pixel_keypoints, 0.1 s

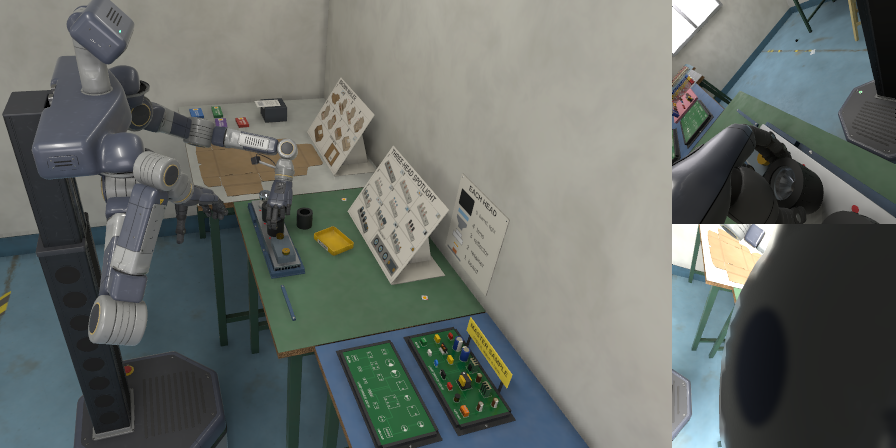R -328 3 1244, -6 81 58, 42 -50 76, 96, tips 15 -12 123, 21 106 124, 4 106 125, -13 107 122, -28 104 102. L -203 -13 1767, -7 81 58, 13 -57 81, 50, tips 15 -14 124, 24 -78 125, 6 -79 125, -10 -41 59, -21 -40 53. Base. Camera 1106, 7 -82 -57

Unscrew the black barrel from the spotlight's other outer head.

R356435500345520500375483500t500500500i500500500r500500500 L439447501437486496440500505t501491499i499505500m500505499r500499499l500500499
